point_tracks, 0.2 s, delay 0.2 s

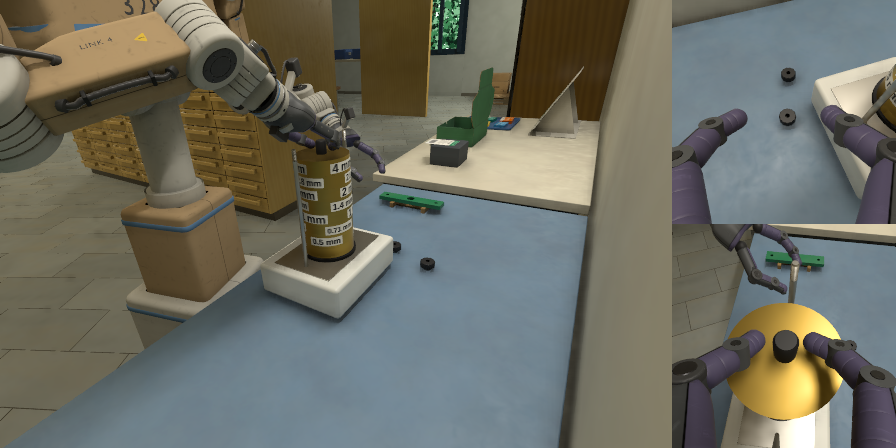R -30 -147 671, 42 20 88, 87 17 -46, 29, tips 0 -23 146, 0 23 146. L 79 -123 872, 56 76 -33, -77 33 -55, 58, tips 0 37 146, 0 -37 147. Base. Camera 461, -6 -89 -44
0: (282.8, 112.1, 0.565)
1: (307.5, 141.9, 0.682)
2: (330.4, 143.9, 0.659)
3: (0.000, -0.023, 0.146)
4: (0.000, 0.023, 0.146)
10: (340.0, 136.8, 0.912)
11: (356.3, 175.4, 0.851)
12: (379.8, 167.3, 0.893)
13: (0.000, 0.037, 0.146)
14: (0.000, -0.037, 0.147)
base: (0.000, 0.000, 0.000)

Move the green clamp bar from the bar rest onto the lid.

0: (279.5, 90.9, 0.546)
1: (304.0, 124.9, 0.665)
2: (333.1, 126.8, 0.636)
3: (0.000, -0.031, 0.146)
4: (0.000, 0.030, 0.146)
10: (353.8, 142.4, 0.971)
11: (378.0, 177.7, 0.921)
12: (393.2, 168.8, 0.975)
